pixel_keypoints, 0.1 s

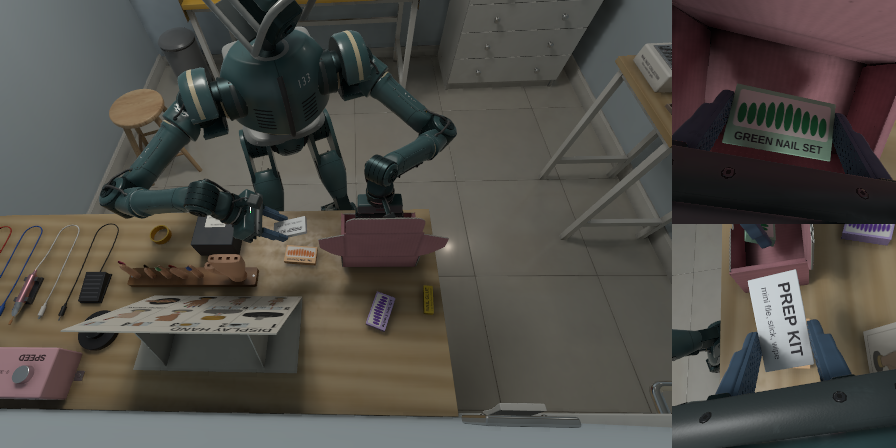R -135 10 831, 70 30 65, 9 86 -50, 45. L 117 22 917, 6 70 72, -100 1 7, 92. Base. Camera 892, -5 -49 -87

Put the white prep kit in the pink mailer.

R418464535460474521460502527 L541474534522521530558520532 B500500500
